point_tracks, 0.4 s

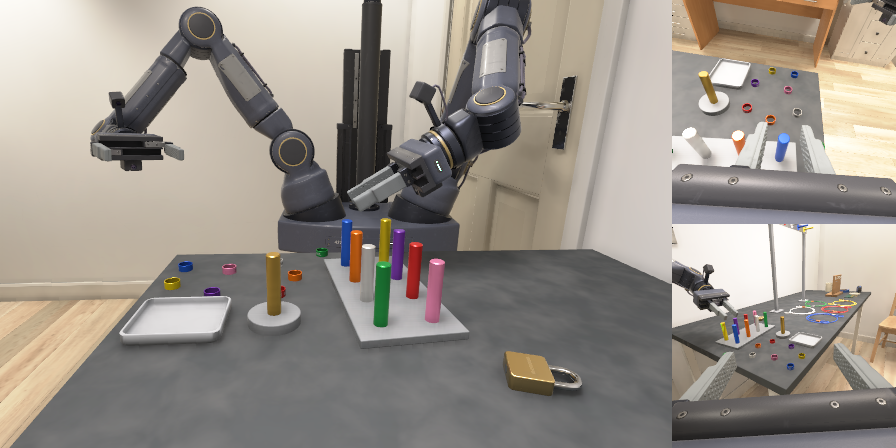R -342 -125 700, 65 28 -71, -76 12 -64, 110. L 35 -39 571, -86 51 3, -14 -30 94, 37. Camera 226, 2 -97 -26
0: (125.8, 144.1, 0.786)
1: (180.6, 153.1, 0.742)
2: (102.5, 153.3, 0.659)
10: (430.5, 154.1, 0.568)
11: (355.3, 192.2, 0.598)
12: (363.2, 201.3, 0.544)

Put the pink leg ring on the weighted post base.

0: (125.7, 144.1, 0.786)
1: (180.6, 153.2, 0.742)
2: (102.5, 153.3, 0.659)
10: (369.1, 146.7, 0.563)
11: (310.3, 204.0, 0.598)
12: (317.0, 214.1, 0.545)
